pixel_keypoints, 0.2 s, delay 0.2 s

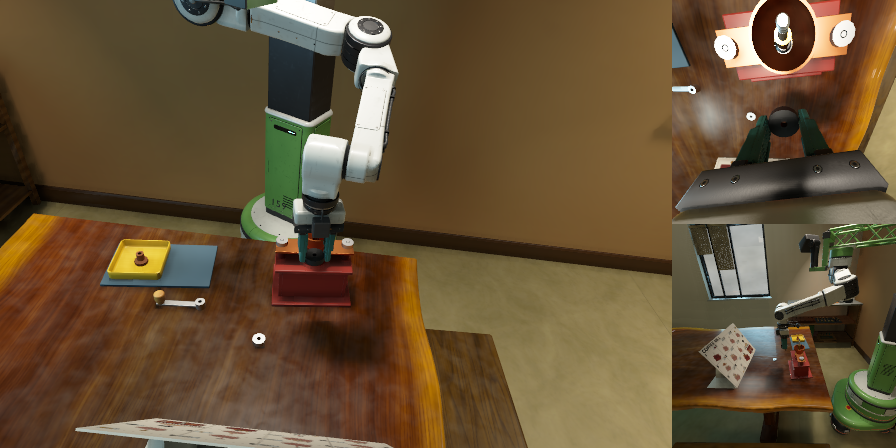R -44 61 899, -11 79 61, 98 -2 19, 41. Base. Camera 800, 11 -78 -61

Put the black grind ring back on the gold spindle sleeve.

R487399510469474510494474508 B500500500
